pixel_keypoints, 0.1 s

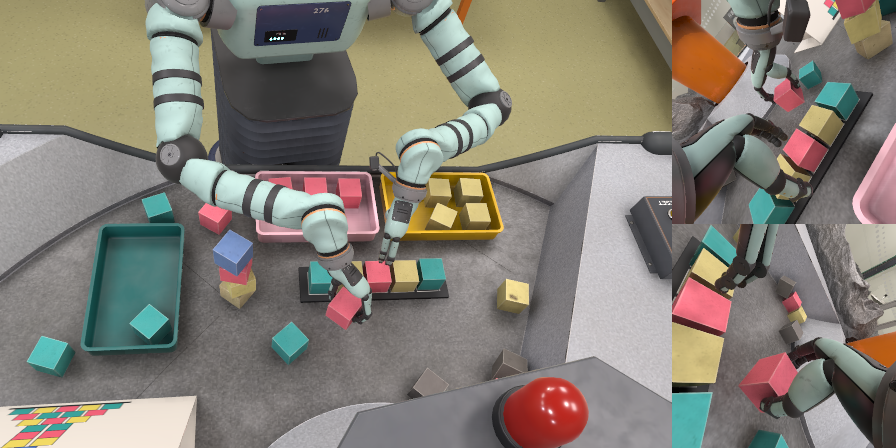R 18 156 1025, -26 67 69, 81 55 -22, 46, tips 13 11 104, 18 69 105, 4 70 105. L 103 40 1094, -13 54 83, 17 -81 55, 62, tips 13 -2 105, 18 -77 106, 4 -77 105. Base. Camera 1031, 13 -53 -84

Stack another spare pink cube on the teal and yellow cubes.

R525539490496591487520609494t501517498i500489499m500495499 L534446509532475509513521509t500500500 B500500500
